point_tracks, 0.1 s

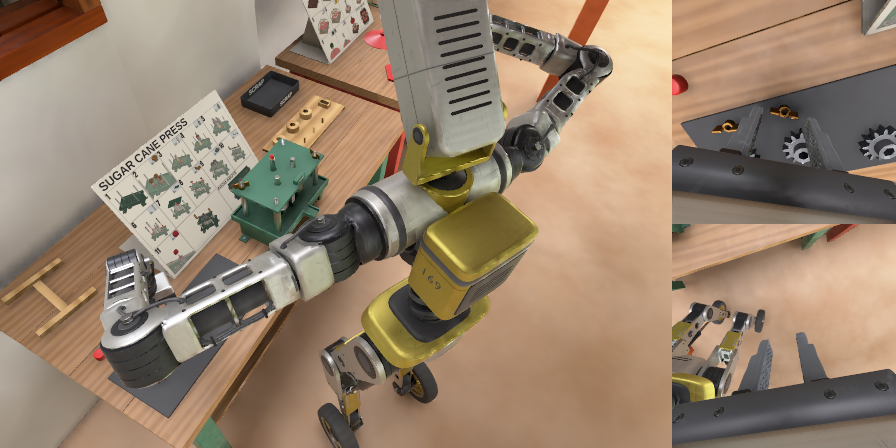R 274 -315 1108, -5 61 79, 50 -67 55, 30. L -409 211 983, -5 61 79, 84 -41 37, 50. Base. Camera 975, 5 -61 -79
0: (453.7, 58.5, 1.013)
1: (437.6, 105.9, 1.095)
2: (444.7, 96.0, 1.122)
10: (140.3, 289.6, 0.888)
11: (171.5, 307.7, 0.996)
12: (141.1, 322.6, 0.970)
base: (0.000, 0.000, 0.000)

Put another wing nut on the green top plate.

10: (141.6, 290.6, 0.892)
11: (172.5, 308.6, 1.000)
12: (142.2, 323.4, 0.974)
